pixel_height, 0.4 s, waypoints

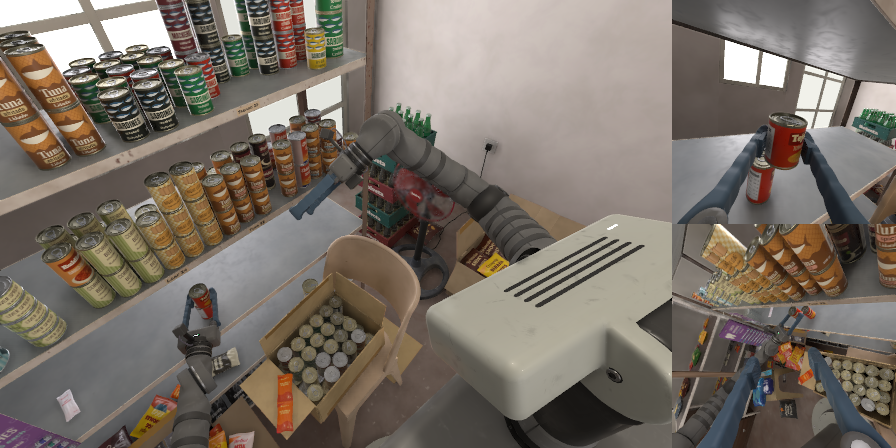R -97 510 568, -74 62 -27, 20 58 79, 74. L -435 812 527, -25 1 97, 97 -1 25, 45. Camera 958, -3 70 71, 100 4 0

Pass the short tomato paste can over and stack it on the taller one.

R303208448500500500500 L193289141500498501491
